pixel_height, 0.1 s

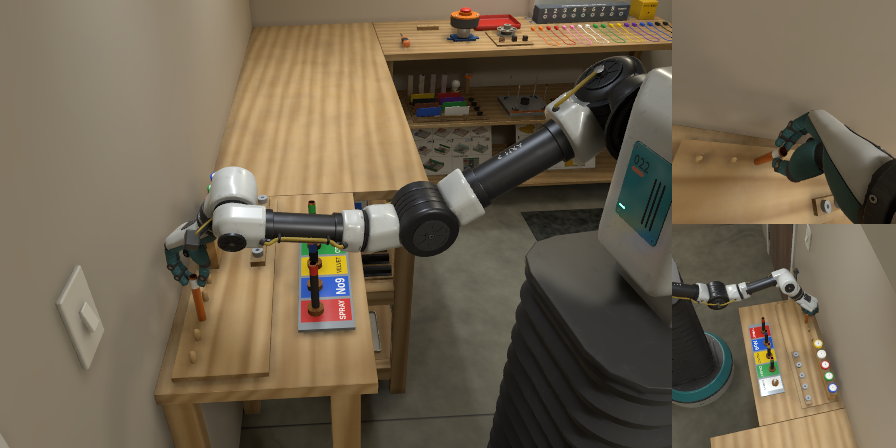R -280 668 791, 0 100 0, -93 0 36, 16, tips 15 31 125, 24 62 126, 7 61 126, -10 40 66, -21 39 59. Base. Camera 784, -1 57 82, 100 3 0

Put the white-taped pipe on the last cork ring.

R192278113500500500495t500503500i500497500m500498500r500500500l500500500 B500500500
